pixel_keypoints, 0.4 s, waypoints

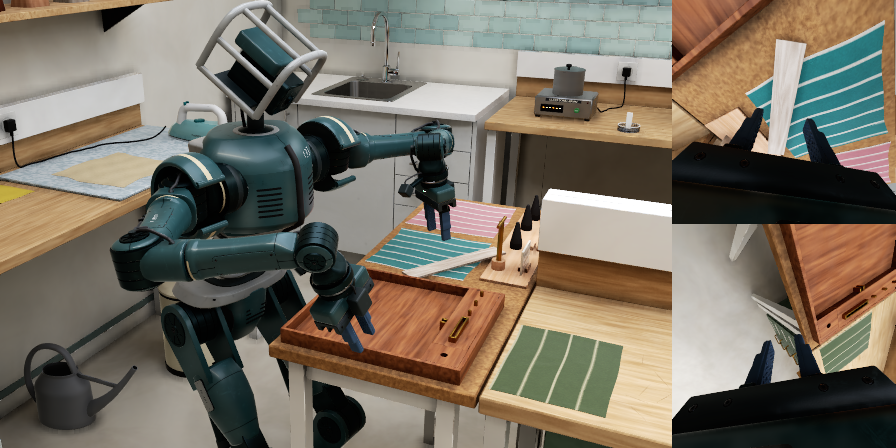R 43 189 1268, 35 74 58, 51 -67 55, 30. L 242 14 1777, 15 89 42, -39 -34 86, 57. Base. Camera 1642, 0 -93 -36

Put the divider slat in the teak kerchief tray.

R500593500 L601459510589520508609539506 B500500500
